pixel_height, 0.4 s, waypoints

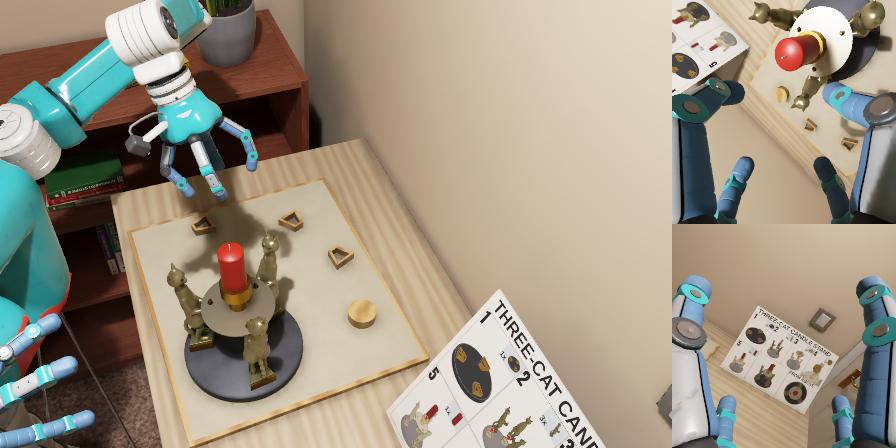R -215 542 287, 86 7 50, 47 25 -85, 126, tips 0 -73 123, 72 0 123, 0 72 123, -72 0 123. L -148 658 685, 37 90 -24, -91 30 -28, 78, tips 0 46 123, 47 0 123, 0 -46 123, -46 0 123. Base. Camera 1024, 2 74 67, 100 -2 0

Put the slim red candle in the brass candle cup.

R072395483500500500500 L213146370500500500501t500500500i500500500m500500500r500500500 B500500500
